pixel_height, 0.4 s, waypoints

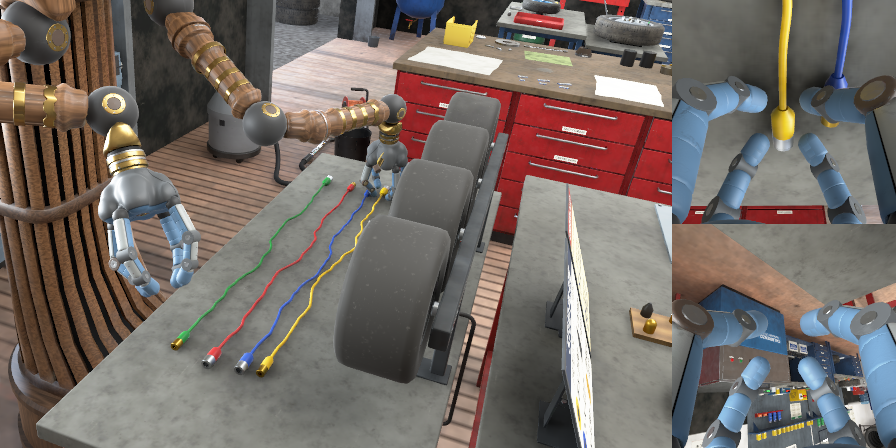R -217 567 819, 39 78 -49, 85 -50 -13, 47, tips 0 -33 179, 33 0 179, 0 34 179, -33 0 179. L 229 807 1755, 6 98 18, -90 13 -42, 47, tips 0 33 178, 33 0 178, 0 -34 179, -34 0 179. Base. Camera 829, 5 47 88, 100 -10 0

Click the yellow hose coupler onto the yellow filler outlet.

R163279262500500500499t500500500i500500500m500500500r500500500 L382190017500500500494t500498499i496501498m500505498r505500498 B500500500
